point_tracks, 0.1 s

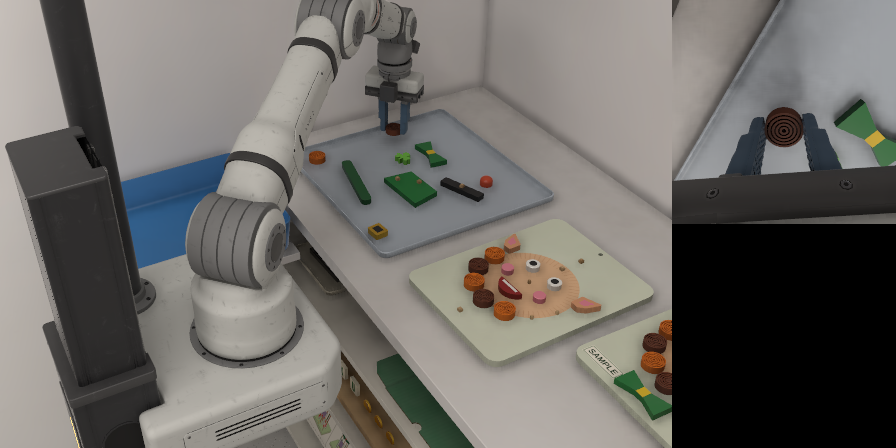R 121 -205 1872, 3 81 58, 92 21 -33, 32. Base. Camera 1808, -3 -81 -58
0: (393.6, 72.4, 1.802)
1: (381.2, 122.7, 1.881)
2: (404.9, 126.9, 1.863)
base: (0.000, 0.000, 0.000)

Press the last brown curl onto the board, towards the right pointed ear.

0: (401.4, 73.7, 1.759)
1: (395.9, 126.3, 1.833)
2: (405.0, 128.2, 1.826)
